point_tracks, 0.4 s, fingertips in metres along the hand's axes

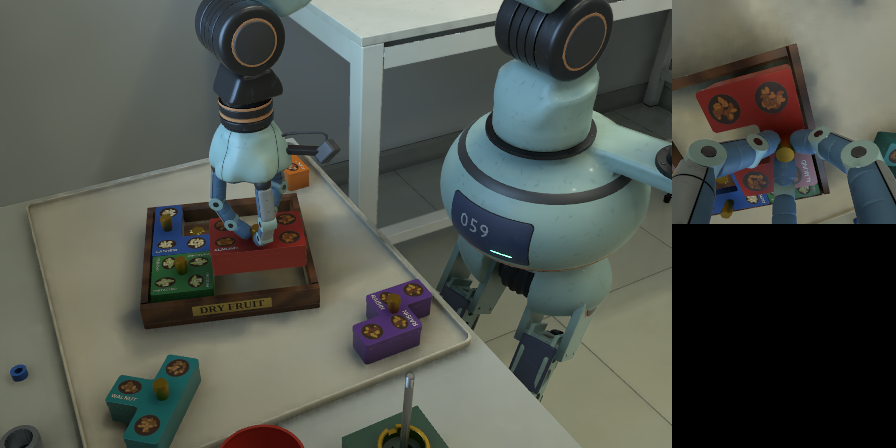R -98 6 847, 0 81 59, -57 48 -66, 10, tips 0 -12 146, 12 7 146, -11 7 146. Base. Camera 623, 0 -81 -59
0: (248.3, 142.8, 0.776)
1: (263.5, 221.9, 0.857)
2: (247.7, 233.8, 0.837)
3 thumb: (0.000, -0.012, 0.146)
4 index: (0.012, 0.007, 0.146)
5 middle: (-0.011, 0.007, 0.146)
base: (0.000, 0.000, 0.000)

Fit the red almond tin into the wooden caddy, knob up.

0: (250.0, 160.5, 0.788)
1: (262.2, 238.0, 0.867)
2: (252.0, 246.2, 0.854)
3 thumb: (0.000, -0.001, 0.140)
4 index: (-0.003, 0.000, 0.138)
5 middle: (0.004, -0.002, 0.136)
